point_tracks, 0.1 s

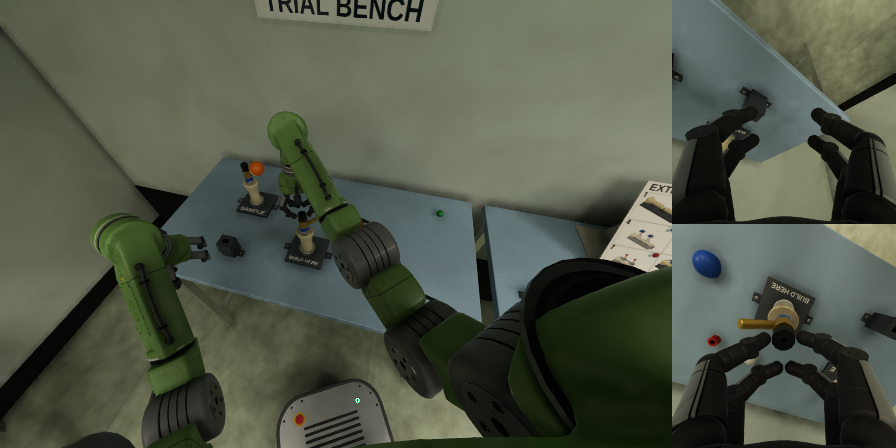R -102 -43 733, 0 62 79, -99 13 -10, 28, tips 18 -22 145, 18 22 146, -18 8 141, -18 -9 141. L -396 89 660, -18 25 95, -91 33 -26, 59, tips 18 38 147, 18 -37 147, -18 -38 147, -18 38 146. Base. Head -15 52. Camera 1575, 0 -62 -79
0: (295.4, 177.5, 0.639)
1: (308.4, 207.5, 0.736)
2: (292.2, 209.5, 0.731)
3: (0.018, -0.022, 0.145)
4: (0.018, 0.022, 0.146)
5: (-0.018, 0.008, 0.141)
6: (-0.018, -0.009, 0.141)
10: (164.0, 249.9, 0.546)
11: (169.6, 262.3, 0.650)
12: (201.2, 251.3, 0.670)
13: (0.018, 0.038, 0.147)
14: (0.018, -0.037, 0.147)
15: (-0.018, -0.038, 0.147)
16: (-0.018, 0.038, 0.146)
base: (0.000, 0.000, 0.000)
head: (-0.262, 0.905)

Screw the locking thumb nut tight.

0: (291.8, 178.5, 0.635)
1: (304.1, 205.4, 0.740)
2: (290.2, 213.6, 0.720)
3: (0.018, -0.023, 0.146)
5: (-0.018, 0.020, 0.145)
6: (-0.018, -0.021, 0.145)
10: (164.0, 250.0, 0.546)
11: (169.6, 262.4, 0.650)
12: (201.2, 251.4, 0.670)
13: (0.018, 0.037, 0.147)
14: (0.018, -0.038, 0.147)
16: (-0.018, 0.037, 0.147)
head: (-0.260, 0.904)
